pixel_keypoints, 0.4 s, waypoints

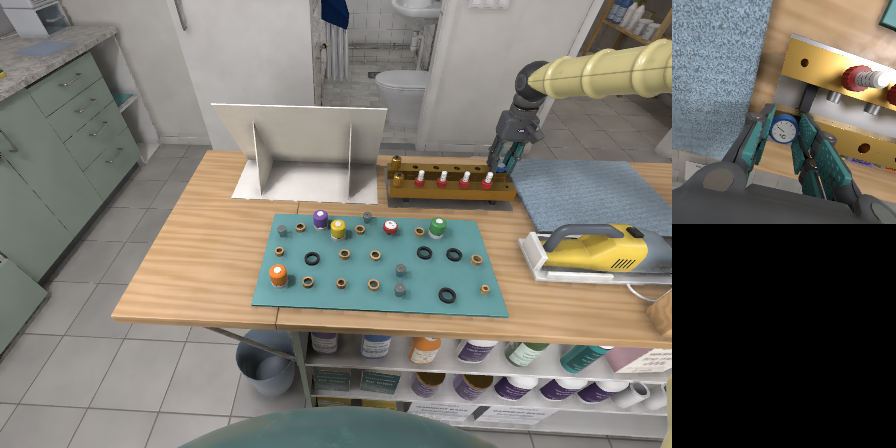R 470 -174 928, 0 70 71, -100 -3 3, 33. Base. Camera 622, 0 -70 -72

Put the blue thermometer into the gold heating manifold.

R679351502673409502651409502 B500500500
